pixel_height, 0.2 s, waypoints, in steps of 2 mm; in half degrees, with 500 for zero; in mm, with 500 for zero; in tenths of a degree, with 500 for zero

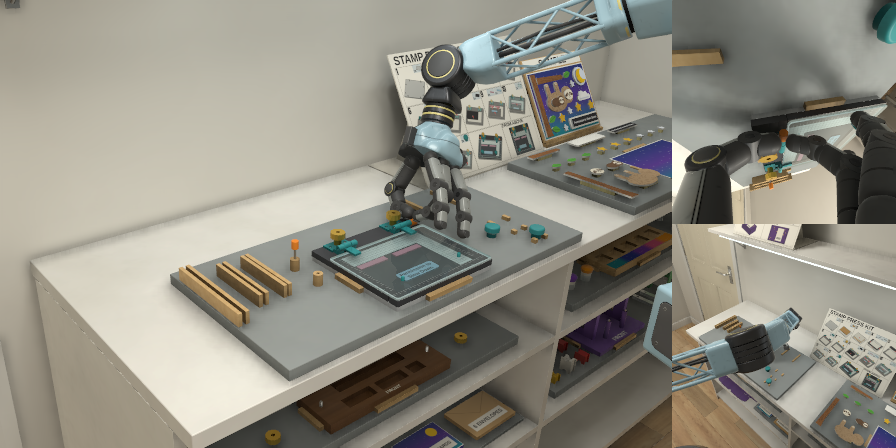R 153 536 1161, -23 83 -51, 62 -27 -73, 4, tips 0 -15 157, 30 95 176, 0 12 161, -30 95 176. Base. Camera 1439, 1 43 90, 100 -3 0

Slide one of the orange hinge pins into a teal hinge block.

R412218451500500500502t500499500i500500500m500501500r500500500 B500500500
